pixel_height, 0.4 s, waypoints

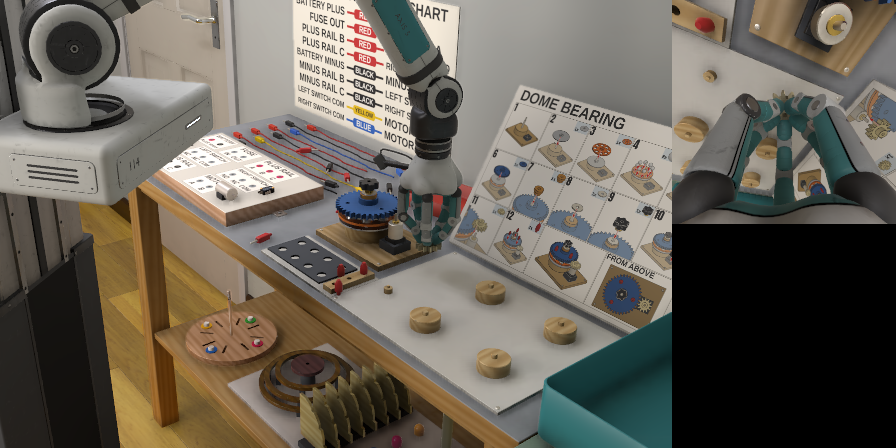R 162 617 1282, 1 100 0, 100 -1 9, 11, tips 0 -13 146, 13 -4 146, 8 12 146, -7 11 146, -11 -4 146. Base. Camera 682, 0 42 91, 100 0 0

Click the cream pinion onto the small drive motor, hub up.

R403198107500513501489t500513492i484505489m490484489r510485489l517507489 B500500500
